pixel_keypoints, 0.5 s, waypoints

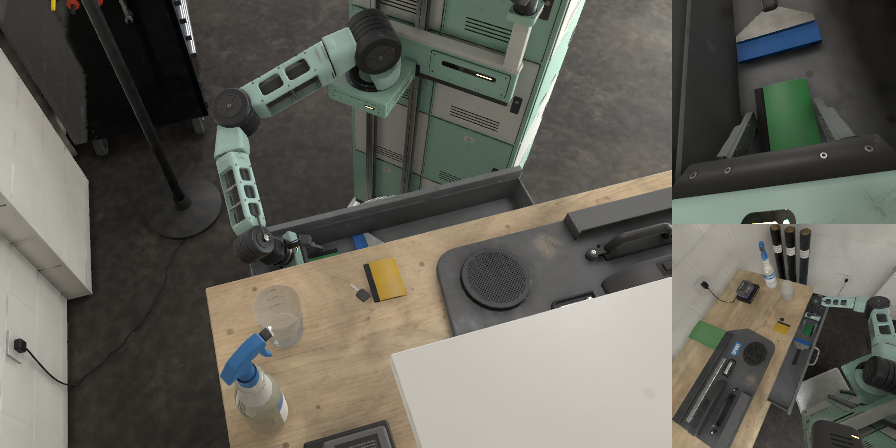R -38 101 1491, 70 23 68, 26 80 -54, 76. Camera 2066, -4 -55 -84

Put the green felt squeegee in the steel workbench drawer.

R450543502479532504489582500
